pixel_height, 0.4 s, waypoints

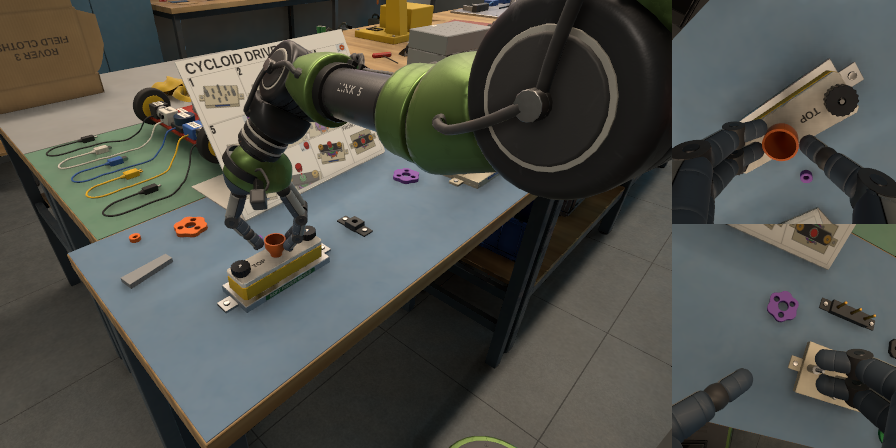R 234 317 768, -29 88 36, 36 -25 90, 49, tips 0 -34 131, 12 33 132, -12 33 132. L -95 374 509, 8 100 3, -99 8 -6, 29, tips 0 23 145, 12 -23 147, -12 -25 147. Base. Camera 449, 0 56 83, 100 0 0

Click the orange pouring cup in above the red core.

R458133131500500500501t500500500i500501500m500501500 L271238074500500500518t500510500i500492500m500492500
